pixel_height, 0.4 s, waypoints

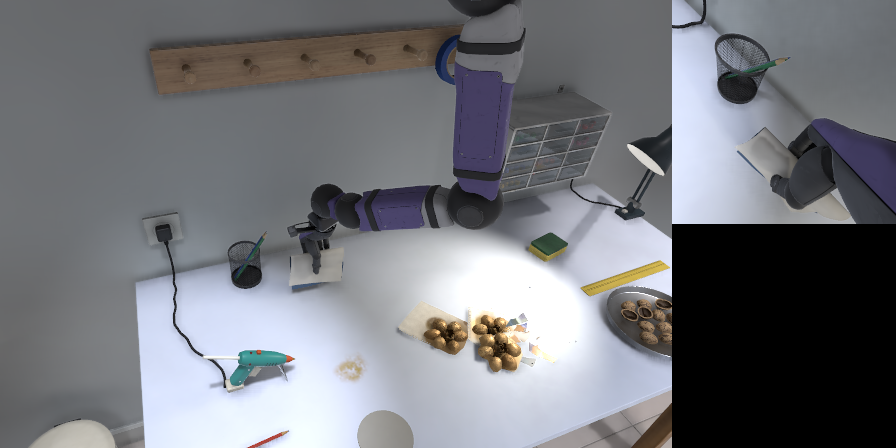R -26 833 861, 14 94 -30, -40 33 86, 2, tips 15 35 122, 21 52 120, 4 52 122, -12 48 120, -28 50 106. Base. Camera 904, 2 63 78, 100 -4 0

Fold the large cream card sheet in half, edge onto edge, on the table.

R319273069468503486498t500501500i500499499m500501499r500500500l500501500 B500500500
